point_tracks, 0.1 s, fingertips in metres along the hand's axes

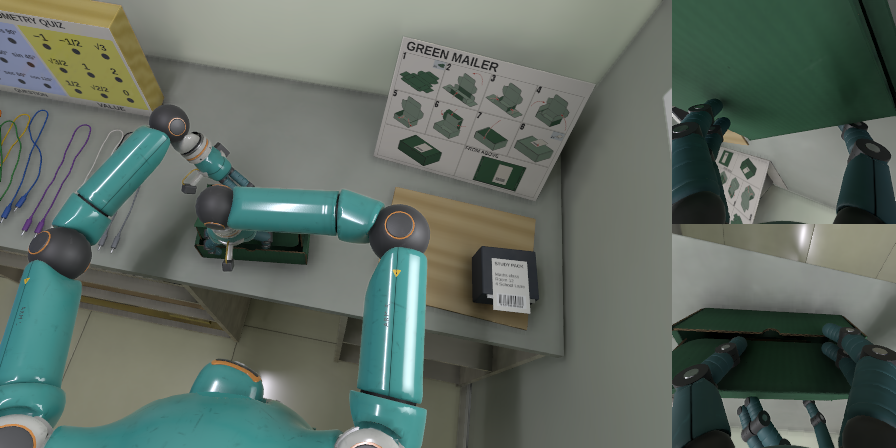R -202 44 986, -3 31 95, -100 3 -4, 84, tips 0 -51 146, 12 50 147, -12 51 146. L -204 -66 1041, 47 53 71, -62 -37 69, 123, tips 0 68 147, 12 -74 145, -12 -70 147. Base. Camera 1855, 3 -42 -91
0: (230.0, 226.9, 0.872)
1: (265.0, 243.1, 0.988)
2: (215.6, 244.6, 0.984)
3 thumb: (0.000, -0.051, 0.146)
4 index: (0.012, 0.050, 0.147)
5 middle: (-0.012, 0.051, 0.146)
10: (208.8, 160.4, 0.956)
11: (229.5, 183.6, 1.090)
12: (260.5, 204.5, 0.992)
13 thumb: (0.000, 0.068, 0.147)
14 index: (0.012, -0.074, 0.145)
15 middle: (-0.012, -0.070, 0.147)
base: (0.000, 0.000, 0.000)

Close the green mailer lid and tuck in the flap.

0: (228.6, 236.0, 0.867)
1: (265.0, 245.3, 0.986)
2: (215.3, 247.1, 0.983)
10: (214.1, 163.4, 0.954)
11: (230.2, 185.6, 1.086)
12: (259.1, 209.5, 1.006)
13 thumb: (0.000, 0.066, 0.147)
14 index: (0.012, -0.066, 0.148)
